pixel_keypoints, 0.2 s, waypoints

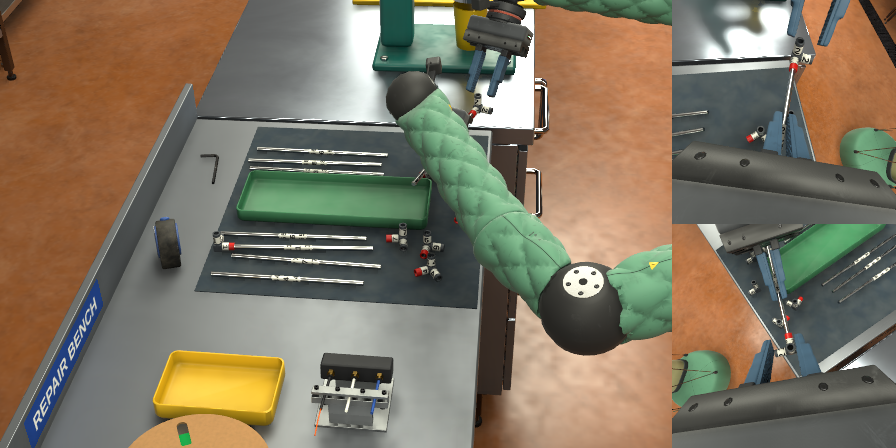R 262 -245 1943, -30 95 3, -85 -28 45, 30. L 203 -153 1895, 38 21 90, 86 26 -43, 7. Camera 1990, -5 -80 -60

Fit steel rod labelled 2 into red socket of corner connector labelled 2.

R665193498658293498632284498 L584340495606371499595368496
